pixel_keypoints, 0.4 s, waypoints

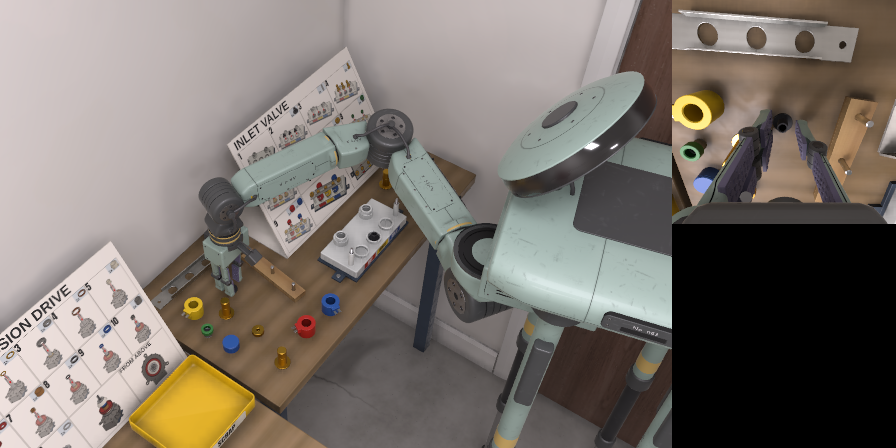R -224 119 1744, -2 67 75, 57 -60 55, 27. Base. Camera 2178, 2 -66 -75

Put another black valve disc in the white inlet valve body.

R390530503392588507398580498 B500500500
